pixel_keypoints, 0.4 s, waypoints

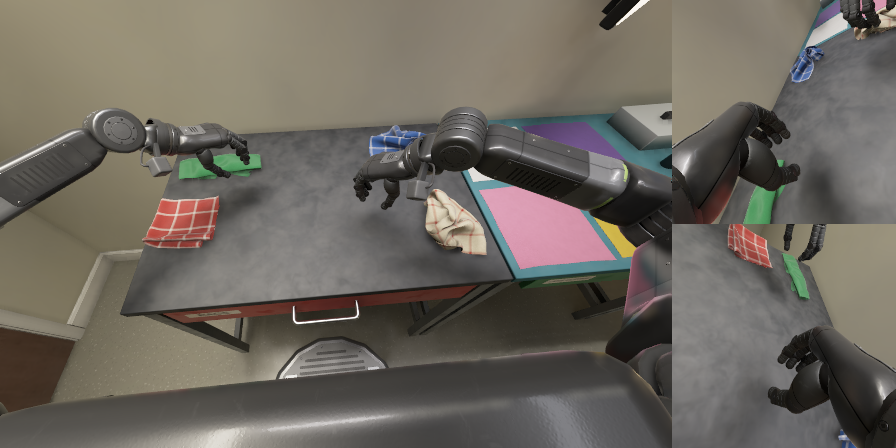R 85 -54 562, 0 54 84, -86 -43 27, 35, tips 15 22 125, 21 72 125, 4 72 126, -13 73 121, -27 75 109. L -239 -137 598, 19 38 90, -74 66 -12, 38, tips 15 -21 124, 21 -73 126, 4 -73 126, -13 -74 122, -28 -75 110. Base. Head -5 56. Camera 1411, 0 -55 -84

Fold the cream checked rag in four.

R628432508614496504596478509t500500500i500500500m500500500r500500500l500500500 L365358499390423500407402499t500500500i500500500m500500500r500500500l500500500 B500500500 E501500
